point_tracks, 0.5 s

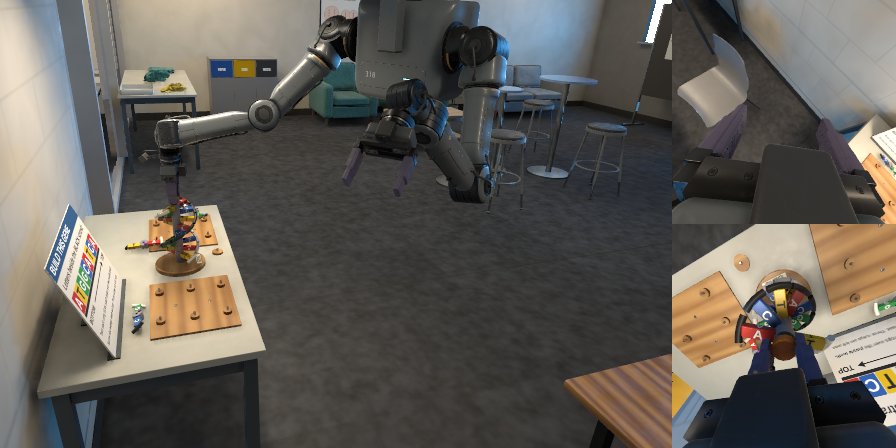R -539 -88 1662, -4 91 41, 10 41 -91, 30. L 69 -78 947, -37 86 -36, -89 -21 41, 94. Base. Camera 854, 4 -91 -40
0: (169.6, 161.8, 1.614)
1: (174.6, 193.8, 1.685)
2: (171.7, 199.3, 1.639)
10: (392.2, 131.7, 0.990)
11: (344.6, 176.5, 0.970)
12: (399.8, 187.3, 0.924)
base: (0.000, 0.000, 0.000)

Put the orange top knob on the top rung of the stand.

0: (169.5, 161.8, 1.614)
1: (174.7, 193.4, 1.690)
2: (171.1, 200.0, 1.633)
10: (392.2, 131.6, 0.990)
11: (344.5, 176.5, 0.970)
12: (399.7, 187.2, 0.923)
